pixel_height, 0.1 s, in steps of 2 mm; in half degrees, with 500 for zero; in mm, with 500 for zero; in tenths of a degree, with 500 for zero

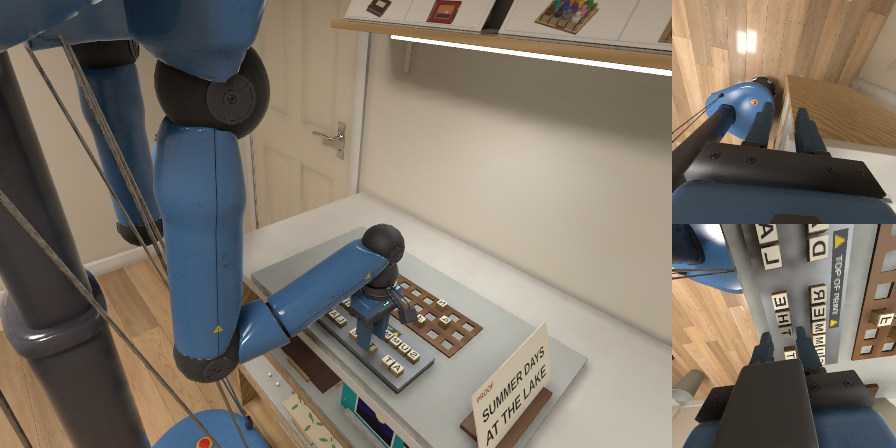R 98 589 557, 0 100 0, 75 0 67, 35. L -442 582 1038, 0 100 0, 75 0 66, 34. Base. Camera 1502, 2 51 86, 100 -4 0

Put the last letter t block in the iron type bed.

R356329462500500500525 L182210460 B500500500
